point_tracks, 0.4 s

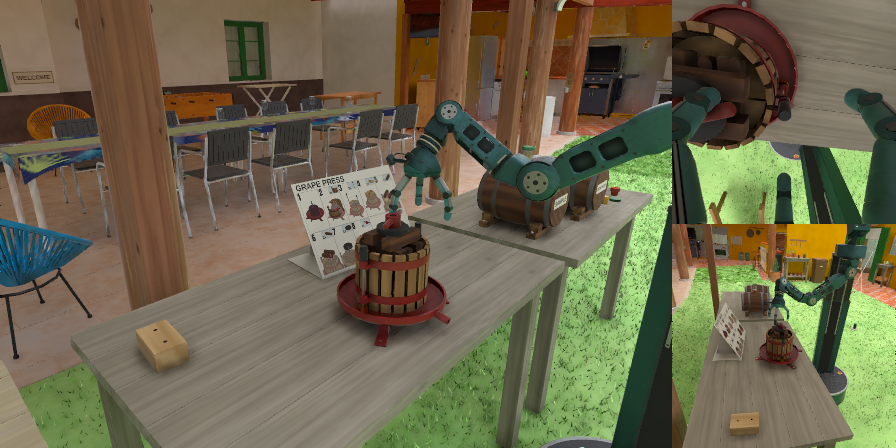R 217 -38 1178, 1 94 34, 92 -14 36, 137, tips 0 -79 152, 66 38 152, -65 38 152. Base. Camera 619, -1 -94 -34
0: (421.3, 162.8, 1.138)
1: (392.3, 212.4, 1.150)
2: (444.1, 204.7, 1.207)
3: (0.000, -0.079, 0.152)
4: (0.066, 0.038, 0.152)
5: (-0.065, 0.038, 0.152)
base: (0.000, 0.000, 0.000)

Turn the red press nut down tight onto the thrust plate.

0: (426.7, 162.8, 1.134)
1: (400.1, 212.3, 1.148)
2: (447.0, 205.1, 1.200)
3: (0.000, -0.073, 0.153)
5: (-0.066, 0.038, 0.152)
